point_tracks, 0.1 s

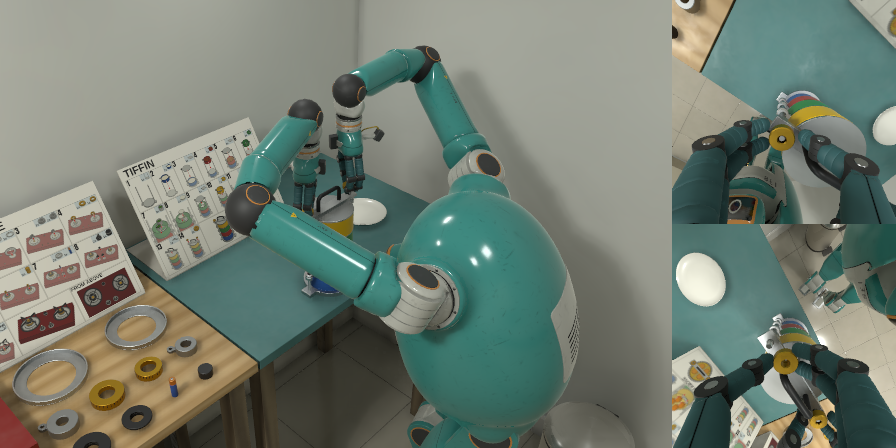R 30 -97 1579, 1 82 57, 33 54 -77, 19, tips 0 -19 145, 12 17 146, -12 19 146. L -65 -32 1526, 0 82 57, 19 -56 81, 31, tips 0 24 145, 12 -23 147, -12 -23 147. Base. Camera 1945, 0 -82 -57
0: (347.8, 136.7, 1.511)
1: (344.9, 178.0, 1.595)
2: (350.6, 186.1, 1.564)
3: (0.000, -0.019, 0.145)
4: (0.012, 0.017, 0.146)
5: (-0.012, 0.019, 0.146)
10: (305.6, 163.1, 1.457)
11: (309.1, 203.0, 1.546)
12: (304.2, 215.0, 1.505)
13: (0.000, 0.024, 0.145)
14: (0.012, -0.023, 0.147)
15: (-0.012, -0.023, 0.147)
base: (0.000, 0.000, 0.000)

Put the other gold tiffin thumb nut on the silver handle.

0: (347.8, 137.5, 1.511)
1: (345.8, 180.1, 1.590)
2: (349.6, 185.3, 1.571)
3: (0.000, -0.010, 0.141)
4: (0.012, 0.012, 0.144)
5: (-0.012, 0.009, 0.143)
10: (305.7, 163.0, 1.457)
11: (309.2, 202.9, 1.546)
12: (304.3, 214.8, 1.505)
14: (0.012, -0.022, 0.147)
